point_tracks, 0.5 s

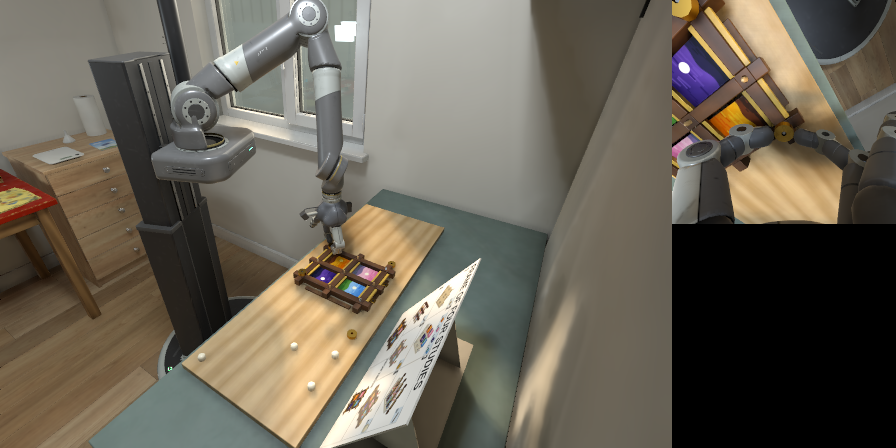R -13 71 1137, 0 84 54, -34 -51 79, 24, tips 0 -25 158, 30 125 156, 0 23 161, -30 122 160. Base. Camera 729, 1 -84 -54
0: (330.8, 213.5, 1.072)
1: (333.2, 248.2, 1.120)
2: (328.8, 240.8, 1.155)
3: (0.000, -0.025, 0.158)
4: (0.030, 0.125, 0.156)
5: (0.000, 0.023, 0.161)
6: (-0.030, 0.122, 0.160)
base: (0.000, 0.000, 0.000)

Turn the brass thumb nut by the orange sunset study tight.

0: (331.0, 213.3, 1.072)
1: (337.3, 245.1, 1.133)
2: (324.6, 243.4, 1.141)
3: (0.000, -0.024, 0.158)
4: (0.030, 0.125, 0.157)
5: (0.000, 0.022, 0.160)
6: (-0.030, 0.125, 0.157)
